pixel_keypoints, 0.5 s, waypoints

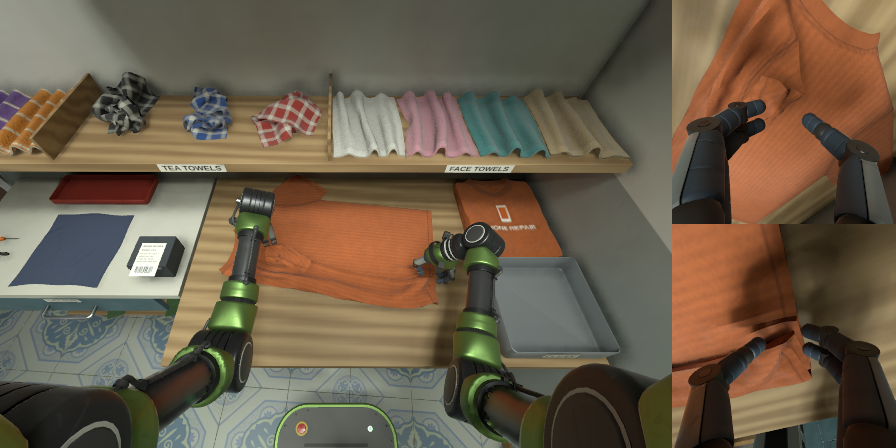R 290 155 940, 0 58 82, 95 24 -18, 40, tips 0 -29 145, 12 27 146, -12 28 146. L -215 30 957, 0 58 82, -39 -75 53, 40, tips 0 29 145, 12 -28 146, -12 -28 146. Base. Head 0 54. Camera 901, 0 -58 -82

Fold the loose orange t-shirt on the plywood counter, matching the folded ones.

R608527472588555475605561477t500500500i500500500m500500500 L422476500429503498433521503t500502500i500498500m500498500 B500500500 E500500
